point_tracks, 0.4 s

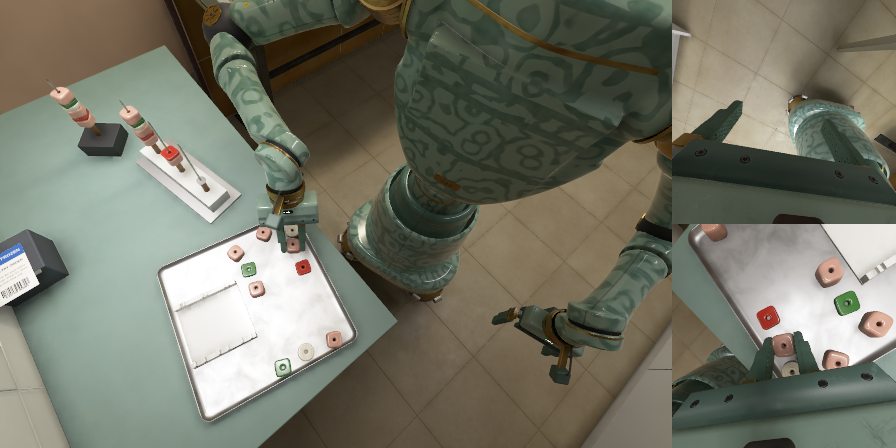R -90 44 662, 0 76 64, -99 7 -8, 28. L 423 253 719, -5 41 91, -84 -51 19, 110. Base. Camera 1413, 5 -41 -91
0: (286.3, 197.3, 0.585)
1: (303.4, 243.1, 0.664)
2: (280.6, 244.9, 0.661)
10: (556.9, 328.8, 0.610)
11: (494.1, 317.9, 0.732)
12: (548.2, 350.8, 0.707)
base: (0.000, 0.000, 0.000)

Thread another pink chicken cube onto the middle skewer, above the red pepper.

0: (269.4, 158.2, 0.538)
1: (284.7, 214.0, 0.616)
2: (262.9, 212.6, 0.615)
10: (557.0, 328.8, 0.610)
11: (494.2, 317.9, 0.731)
12: (548.3, 350.9, 0.707)
